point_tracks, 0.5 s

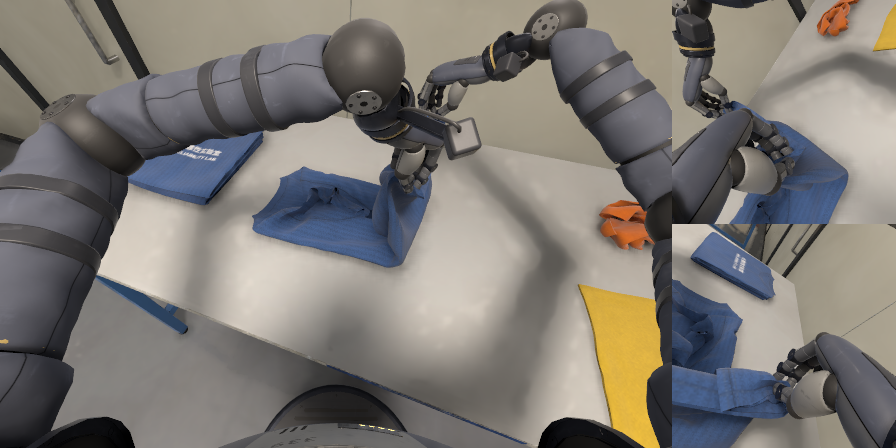R 201 -224 574, -11 54 83, -78 -57 26, 0, tips 17 45 122, 23 58 126, 4 56 125, -12 51 121, -28 53 110. L 114 -59 427, 0 62 79, -77 50 -39, 0, tips 17 -47 121, 21 -61 125, 4 -59 124, -12 -56 122, -27 -57 110. Base. Head 0 52. Camera 1342, 0 -61 -79
0: (457.4, 57.8, 0.474)
1: (433.9, 119.4, 0.571)
2: (425.7, 115.0, 0.576)
3: (0.017, 0.045, 0.122)
4: (0.023, 0.058, 0.126)
5: (0.004, 0.056, 0.125)
6: (-0.012, 0.051, 0.121)
7: (-0.028, 0.053, 0.110)
10: (427.9, 114.4, 0.332)
11: (402.8, 188.2, 0.423)
12: (411.3, 182.6, 0.431)
13: (0.017, -0.047, 0.121)
14: (0.021, -0.061, 0.125)
15: (0.004, -0.059, 0.124)
16: (-0.012, -0.056, 0.122)
17: (-0.027, -0.057, 0.110)
base: (0.000, 0.000, 0.000)
head: (0.001, 0.909)

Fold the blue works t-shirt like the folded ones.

0: (469.8, 59.2, 0.470)
1: (444.1, 120.9, 0.567)
2: (435.8, 116.4, 0.573)
3: (0.019, 0.068, 0.110)
4: (0.020, 0.041, 0.119)
5: (0.004, 0.048, 0.121)
6: (-0.012, 0.051, 0.122)
7: (-0.027, 0.053, 0.110)
10: (439.0, 116.0, 0.331)
11: (411.2, 189.7, 0.421)
12: (419.8, 184.2, 0.429)
13: (0.019, -0.066, 0.110)
14: (0.020, -0.043, 0.118)
15: (0.004, -0.054, 0.122)
17: (-0.027, -0.058, 0.110)
base: (0.000, 0.000, 0.013)
head: (0.000, 0.909)
